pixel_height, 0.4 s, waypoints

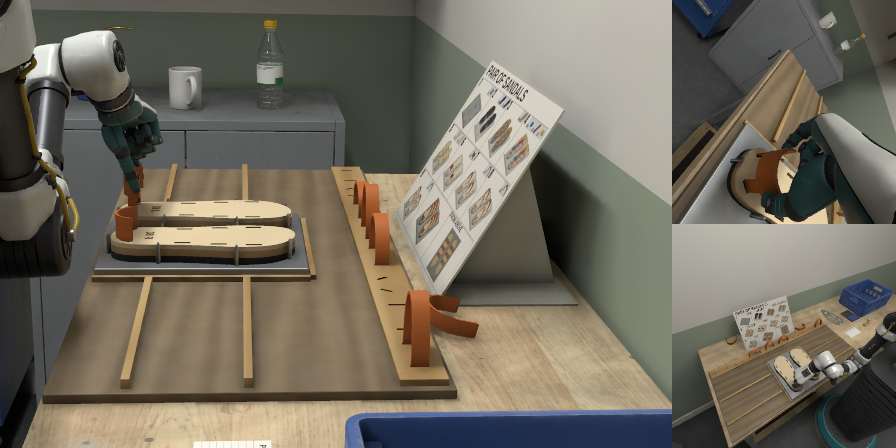R -288 423 1629, 29 96 2, -9 0 100, 36, tips 16 12 125, 16 80 125, 6 45 63, -10 43 56, -22 42 51. Base. Camera 525, 1 29 96, 100 -3 0

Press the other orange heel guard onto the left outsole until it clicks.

R137179099499500500485t501524496i502477495m500500500r500499500l500500500 B500500500
